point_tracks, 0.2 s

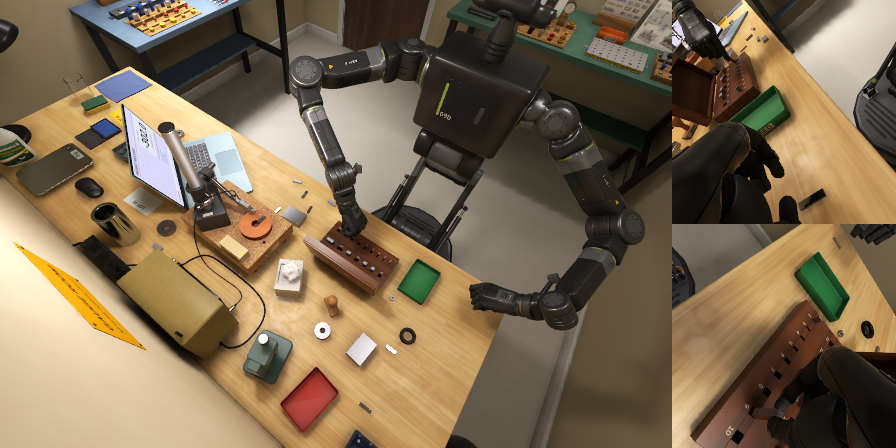R 36 22 1034, -34 52 78, 80 60 -5, 0, tips 15 38 125, 16 58 125, 7 45 66, -10 42 59, -21 40 54. L 438 237 950, -10 50 86, 80 55 -23, 10, tips 18 -29 107, 17 -65 108, 6 -43 74, -10 -41 66, -21 -40 59. Base. Camera 1712, 4 -54 -84
0: (360.7, 209.7, 0.940)
1: (343.5, 227.9, 1.035)
2: (348.3, 231.5, 1.034)
3: (0.015, 0.038, 0.125)
4: (0.016, 0.058, 0.125)
5: (0.007, 0.045, 0.066)
6: (-0.010, 0.042, 0.059)
7: (-0.021, 0.040, 0.054)
10: (501.4, 288.3, 0.847)
11: (483.8, 304.1, 0.947)
12: (475.0, 298.1, 0.953)
13: (0.018, -0.029, 0.107)
14: (0.017, -0.065, 0.108)
15: (0.006, -0.043, 0.074)
16: (-0.010, -0.041, 0.066)
17: (-0.021, -0.040, 0.059)
base: (0.000, 0.000, 0.000)

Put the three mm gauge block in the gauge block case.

0: (360.8, 210.1, 0.940)
1: (343.3, 228.0, 1.035)
2: (348.2, 231.7, 1.034)
3: (0.016, 0.043, 0.123)
4: (0.017, 0.054, 0.124)
7: (-0.020, 0.040, 0.054)
10: (501.0, 288.7, 0.850)
11: (483.6, 304.4, 0.949)
12: (474.7, 298.4, 0.956)
14: (0.017, -0.064, 0.108)
15: (0.006, -0.043, 0.073)
